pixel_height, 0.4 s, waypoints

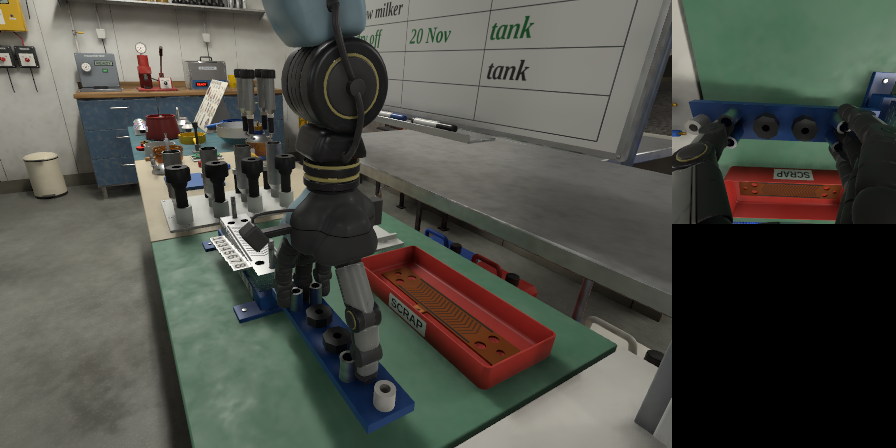R -3 297 385, 0 100 0, -48 0 88, 141, tips 0 -82 177, 30 79 179, 0 82 178, -30 80 179. Base. Camera 380, 1 40 92, 100 -1 0

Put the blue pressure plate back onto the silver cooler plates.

R322252169500500500485t500536504i500482503m500480504r500482503 B500500500
